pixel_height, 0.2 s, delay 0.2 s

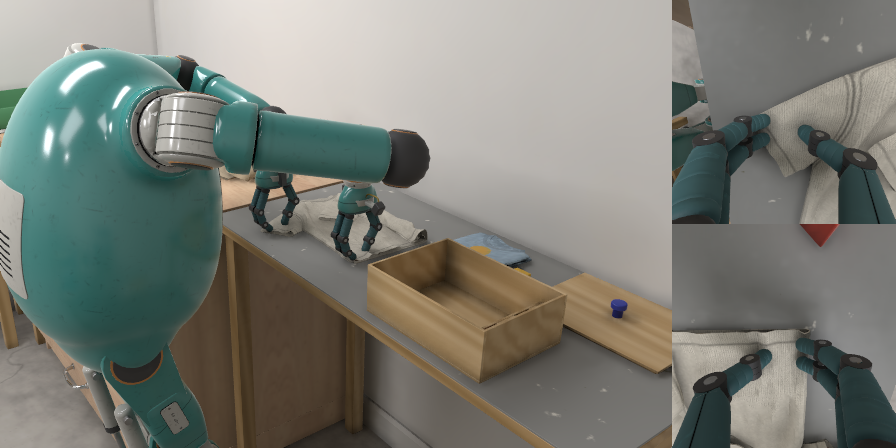R 51 659 1395, 1 100 0, -81 1 -59, 26, tips 0 -22 145, 12 21 147, -12 21 147. L -133 660 1540, 1 100 1, 81 -1 59, 30, tips 0 24 145, 12 -23 146, -12 -23 146. Base. Camera 677, 0 40 92, 100 -1 0

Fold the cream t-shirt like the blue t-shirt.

R356250014500500500501t500500500i500501500m500501500 L275222014500500500501t500500500i500500500m500500500 B500500500
